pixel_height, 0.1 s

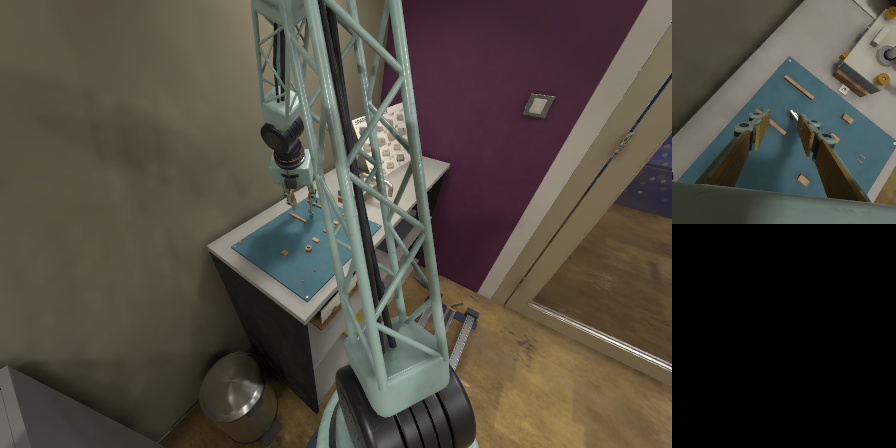R -124 544 785, 4 93 36, 100 -1 -10, 55. Head -53 39. Camera 618, 0 63 77, 100 0 0

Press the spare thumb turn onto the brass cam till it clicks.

R302202078496491501500 E501500
